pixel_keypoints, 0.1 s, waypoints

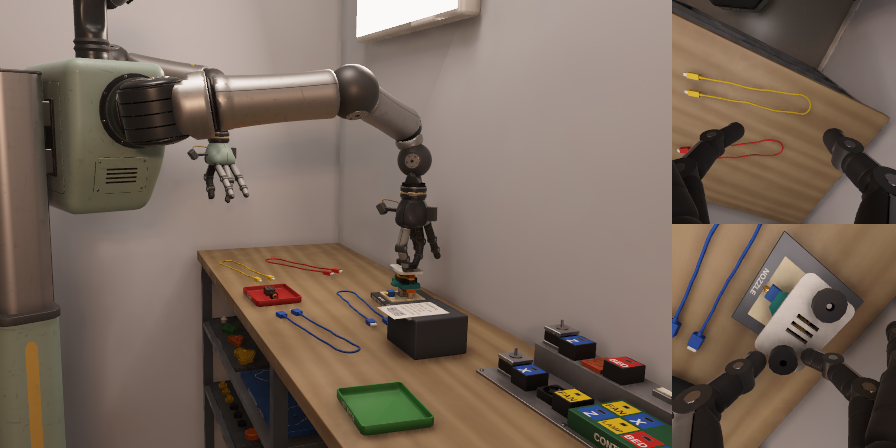R 172 87 1468, -1 99 17, 55 -13 82, 30, tips 0 -25 145, 23 89 140, 0 23 146, -23 93 137. L -327 -81 1796, -1 99 16, -65 -13 75, 70, tips 0 44 145, 23 -102 129, 0 -43 147, -23 -103 129. Base. Camera 431, 2 -99 -16

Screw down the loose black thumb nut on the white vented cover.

R575478500569557502577552498t500500500i500511492m500500500r500510493 L383391500375453500392458500t500500500i500500500m500500500r500500500 B500500500
